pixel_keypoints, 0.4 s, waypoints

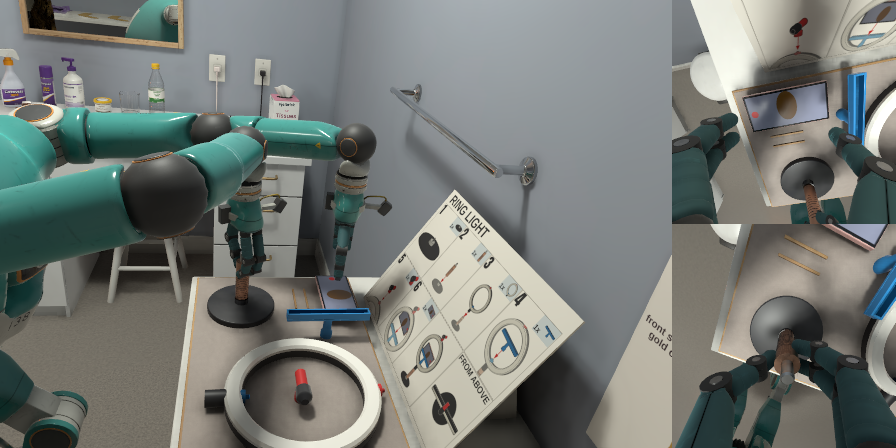R -178 78 940, -11 88 46, 59 44 -68, 13, tips 0 -14 144, 12 16 145, -12 16 146. L 9 65 992, -12 89 43, -7 43 -90, 100, tips 0 59 146, 12 -58 147, -12 -58 147. Base. Camera 1372, 12 -89 -44

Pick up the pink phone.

R408476499408557495404565501t500534478i500474487m500473486 L511465500502572497505526502t500501500i500500500m500500500 B500500500
